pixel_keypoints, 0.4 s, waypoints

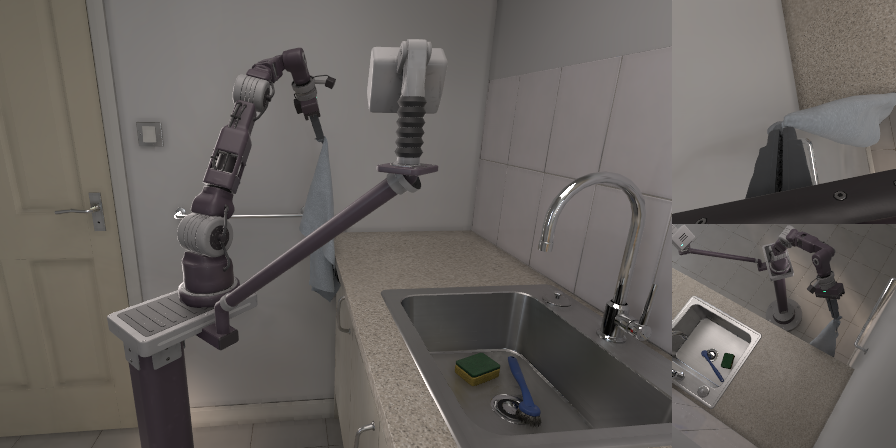R -54 -293 1232, 22 63 74, 14 73 -67, 2. Camera 1359, 2 -96 -27

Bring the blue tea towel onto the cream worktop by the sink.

R497295472510332481513341478
